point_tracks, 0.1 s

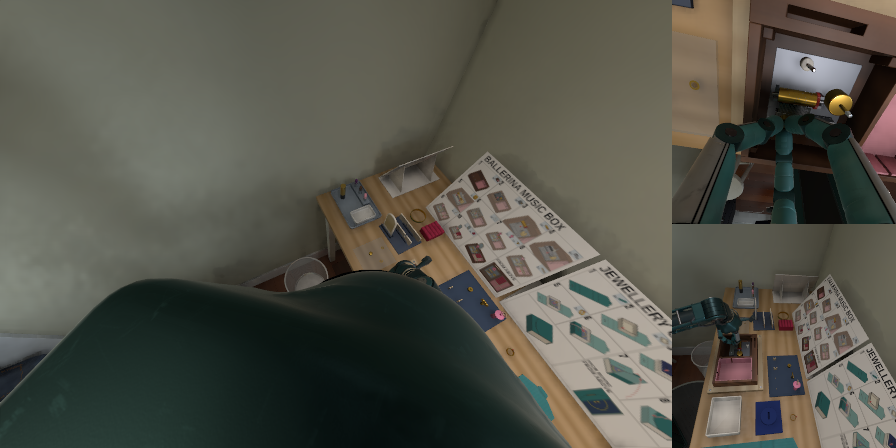R 207 216 769, 0 48 88, 11 87 -48, 4, tips 0 -10 153, 9 5 152, -9 5 152. Base. Camera 1607, 0 -48 -88
0: (405.0, 276.4, 0.664)
1: (394.5, 282.5, 0.775)
2: (396.2, 289.5, 0.763)
3: (0.000, -0.010, 0.153)
4: (0.009, 0.005, 0.152)
5: (-0.009, 0.005, 0.152)
base: (0.000, 0.000, 0.000)

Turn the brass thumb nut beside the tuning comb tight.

0: (404.5, 276.8, 0.666)
1: (395.8, 283.2, 0.777)
2: (393.9, 289.6, 0.766)
4: (0.009, 0.005, 0.153)
5: (-0.008, 0.005, 0.153)
